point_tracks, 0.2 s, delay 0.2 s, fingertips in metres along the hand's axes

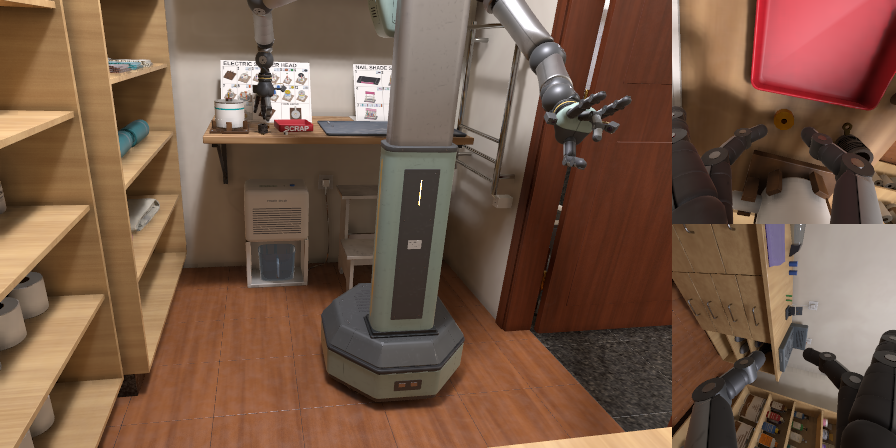R 495 -147 901, -14 62 -77, 14 -76 -63, 44, tips 0 -31 145, 23 102 129, 0 30 147, -23 102 129. L -306 -469 2001, -3 93 36, 39 35 -85, 38, tips 0 29 145, 23 -102 129, 0 -27 146, -23 -103 129. Base. Camera 1220, 4 -93 -37
0: (571.1, 120.9, 0.993)
1: (579.4, 161.8, 0.921)
2: (595.2, 133.8, 0.880)
3 thumb: (0.000, -0.031, 0.145)
4 index: (0.023, 0.102, 0.129)
5 middle: (0.000, 0.030, 0.147)
6 ring: (-0.023, 0.102, 0.129)
10: (264.2, 86.9, 1.957)
11: (266.7, 116.5, 1.976)
12: (263.2, 114.5, 2.026)
13 thumb: (0.000, 0.029, 0.145)
14 index: (0.023, -0.102, 0.129)
15 middle: (0.000, -0.027, 0.146)
16 ring: (-0.023, -0.103, 0.129)
base: (0.000, 0.000, 0.000)

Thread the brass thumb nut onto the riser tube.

0: (571.0, 120.8, 0.994)
1: (579.1, 161.8, 0.921)
2: (595.1, 133.6, 0.880)
3 thumb: (0.000, -0.032, 0.145)
4 index: (0.023, 0.102, 0.130)
5 middle: (0.000, 0.030, 0.146)
6 ring: (-0.023, 0.102, 0.130)
10: (264.9, 94.0, 1.968)
11: (266.9, 123.2, 1.991)
12: (264.0, 121.4, 2.033)
13 thumb: (0.000, 0.024, 0.145)
14 index: (0.023, -0.102, 0.130)
15 middle: (0.000, -0.022, 0.146)
